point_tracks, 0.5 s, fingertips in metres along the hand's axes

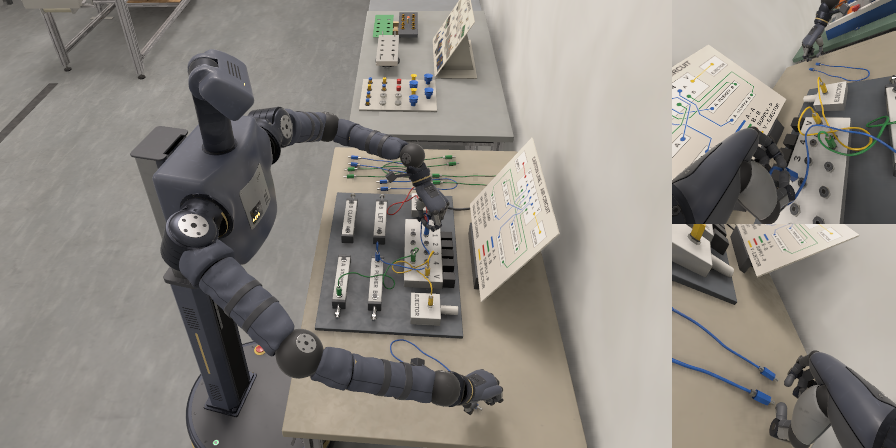R 343 421 1345, 27 74 61, 75 -56 35, 13, tips 17 27 107, 17 67 108, 6 44 74, -10 40 66, -22 39 59. L 275 13 1700, 0 82 57, -62 -45 64, 0, tips 18 -37 106, 19 -55 108, 6 -45 63, -10 -42 56, -22 -42 51. Base. Camera 1250, -4 -75 -66
0: (473.9, 371.3, 1.272)
1: (475.6, 405.7, 1.339)
2: (484.9, 396.3, 1.351)
3 thumb: (0.017, 0.027, 0.107)
4 index: (0.017, 0.067, 0.108)
5 middle: (0.006, 0.044, 0.074)
6 ring: (-0.010, 0.040, 0.066)
7 little: (-0.022, 0.039, 0.059)
10: (431.2, 193.3, 1.631)
11: (424.8, 225.9, 1.707)
12: (429.6, 229.0, 1.694)
13 thumb: (0.018, -0.037, 0.106)
14 index: (0.019, -0.055, 0.108)
15 middle: (0.006, -0.045, 0.063)
16 ring: (-0.010, -0.042, 0.056)
17 little: (-0.022, -0.042, 0.051)
base: (0.000, 0.000, 0.000)

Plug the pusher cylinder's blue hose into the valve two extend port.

0: (467.5, 377.4, 1.295)
1: (469.3, 411.1, 1.362)
2: (478.4, 401.8, 1.374)
7 little: (-0.021, 0.039, 0.059)
10: (427.7, 200.5, 1.639)
11: (424.4, 231.1, 1.720)
12: (429.2, 234.1, 1.707)
13 thumb: (0.019, -0.042, 0.103)
14 index: (0.020, -0.050, 0.105)
16 ring: (-0.011, -0.042, 0.056)
17 little: (-0.021, -0.041, 0.052)
